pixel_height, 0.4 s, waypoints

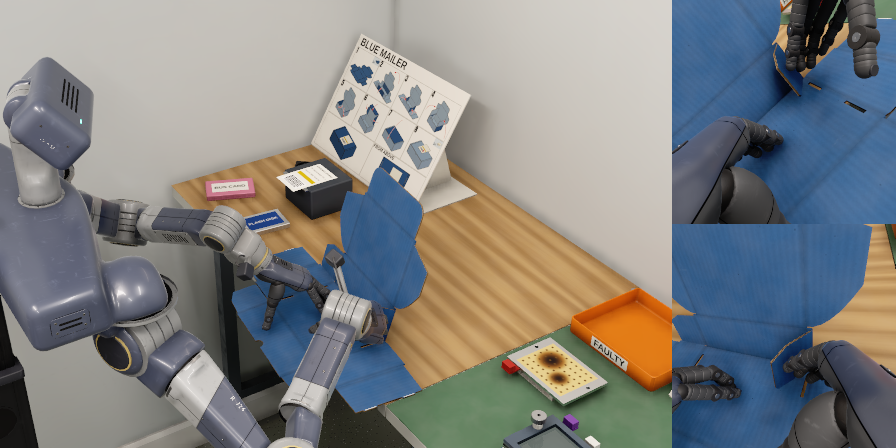R 8 1154 1490, -47 70 54, 85 20 49, 96, tips 15 -10 124, 21 101 126, 4 104 125, -12 104 121, -28 102 103. L -78 1207 1573, 8 99 -9, -98 7 -17, 96, tips 14 12 123, 21 -106 124, 4 -107 125, -13 -107 122, -28 -104 102. Base. Camera 1221, 0 53 85, 100 0 0

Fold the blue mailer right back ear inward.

R351306067490514506499t500500500i500500500m500500500r500500500l500500500 L296322007499500503500t503501500i500501500m499497501 B500500500
